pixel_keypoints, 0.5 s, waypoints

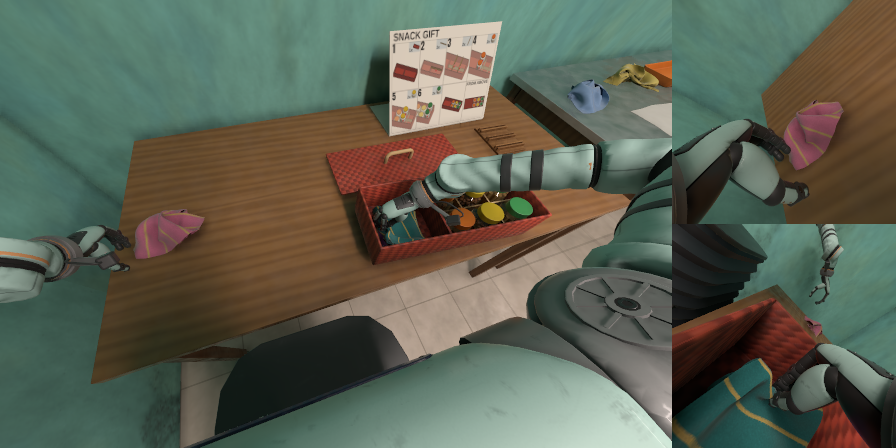R 123 8 586, -19 53 83, -97 3 -25, 0, tips 10 31 105, 17 41 105, 4 44 105. L -426 63 449, -4 51 86, 45 78 -44, 40, tips 13 -13 105, 18 -66 106, 4 -65 105. Base. Head -17 52. Camera 543, 4 -51 -86

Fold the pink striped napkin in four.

R587400276568464325548464310t502489499i501519500m500516500 L228501500289567497287525503t500500500i500500500m500500500 B500500500
